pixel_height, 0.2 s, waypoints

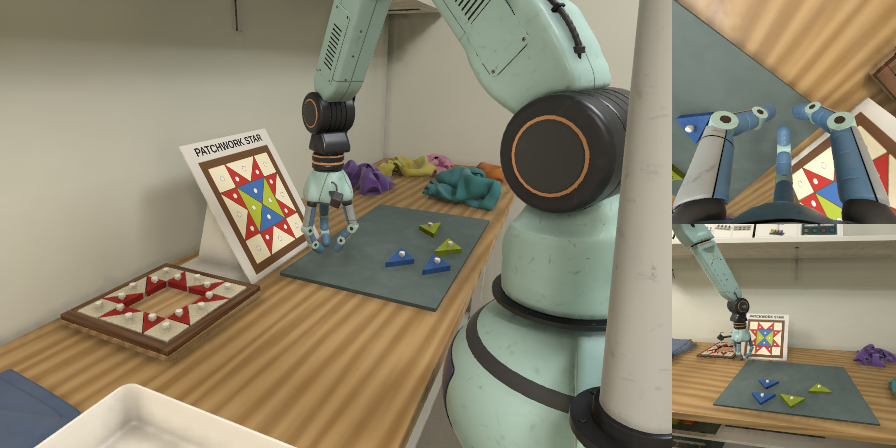R -14 334 851, 0 100 0, -94 0 33, 22, tips 0 -19 146, 17 10 147, -17 10 146. Base. Camera 419, 0 33 95, 100 -1 0

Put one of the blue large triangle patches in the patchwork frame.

R352236084500495499501t500500500i500500500m499500500
